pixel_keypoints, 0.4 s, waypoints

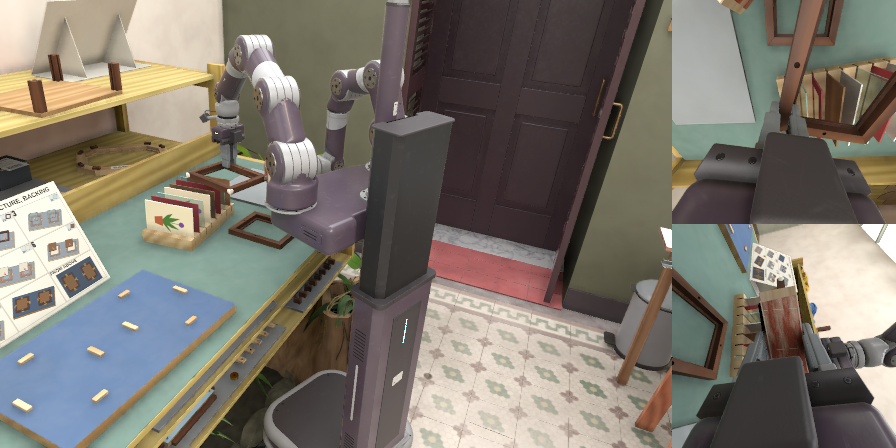R -188 -156 1588, -79 25 -56, 6 -88 -47, 49. L -344 -198 1628, -6 89 46, -59 34 -74, 15. Base. Camera 786, 6 -89 -46

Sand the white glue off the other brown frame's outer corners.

R473413500440437500441410503 L393354500392409503397406497 B500500500
